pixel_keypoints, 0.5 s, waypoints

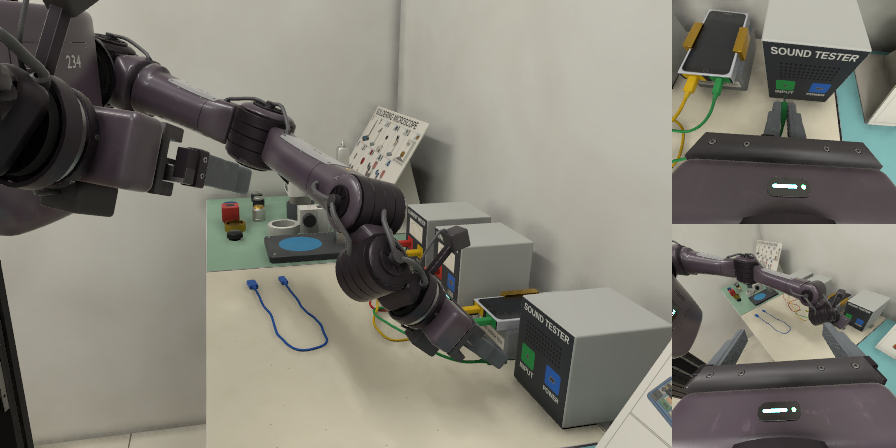R -134 -46 470, 32 6 94, 93 18 -33, 110. L 199 165 724, 76 55 35, 22 30 -93, 9. Base. Camera 433, 0 -96 -30

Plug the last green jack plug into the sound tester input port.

R226370502 L601619504669695509661683498 B500500500
